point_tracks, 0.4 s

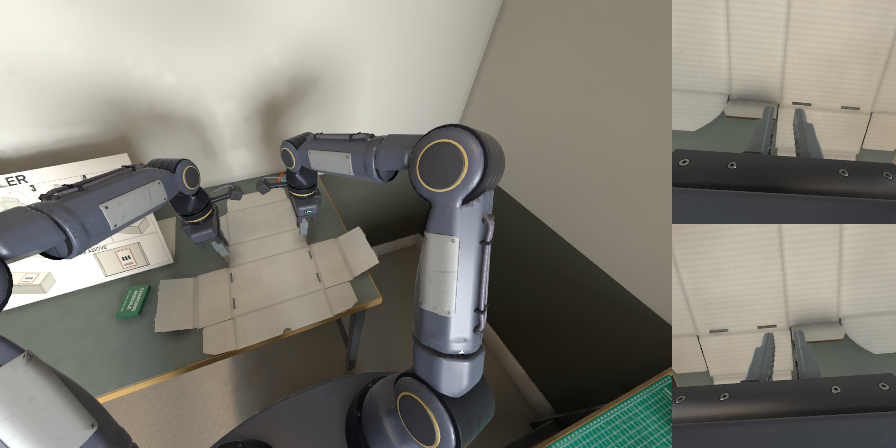R -91 7 696, -9 70 71, -33 -70 64, 20. L -281 57 652, 9 65 76, 34 70 -63, 20. Base. Camera 615, 0 -68 -73
0: (300.9, 190.5, 0.611)
1: (302.8, 231.0, 0.684)
2: (299.0, 220.6, 0.709)
10: (199.4, 213.7, 0.561)
11: (223.1, 252.1, 0.639)
12: (222.1, 240.0, 0.664)
base: (0.000, 0.000, 0.000)

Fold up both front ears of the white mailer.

0: (330.5, 213.1, 0.573)
1: (331.0, 253.1, 0.647)
2: (326.0, 241.3, 0.672)
10: (177.9, 251.8, 0.503)
11: (204.2, 289.9, 0.580)
12: (203.9, 275.2, 0.605)
